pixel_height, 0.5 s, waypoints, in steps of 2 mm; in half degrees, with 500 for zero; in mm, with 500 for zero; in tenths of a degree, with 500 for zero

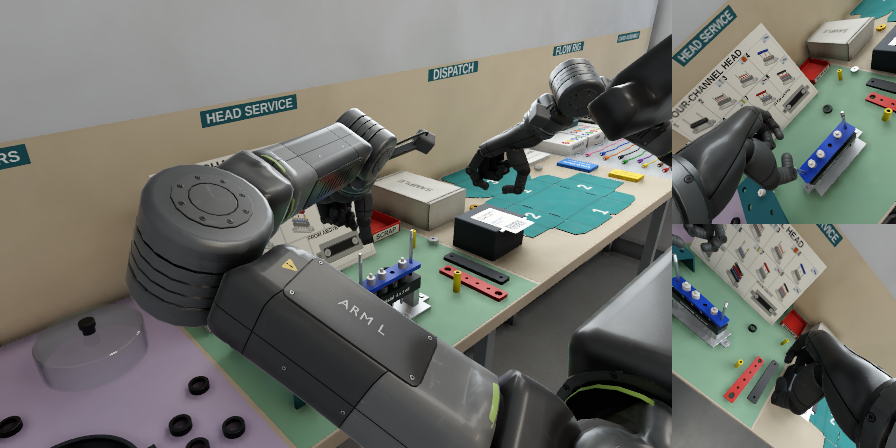R 280 338 827, 0 100 0, -77 0 64, 13, tips 17 27 106, 18 67 108, 6 43 74, -10 40 66, -21 39 59. L 22 360 713, 10 99 6, 35 2 -94, 13, tips 18 -27 107, 17 -66 108, 6 -43 73, -10 -41 63, -22 -40 56. Base. Camera 1390, -2 43 90, 100 4 0

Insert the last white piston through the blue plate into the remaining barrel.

R495192526500500500501t499500500i500500500m500501500r500500500l500500499 L293281490497501502500t500500500i500500500m500500500r500500503l501500503 B500500500
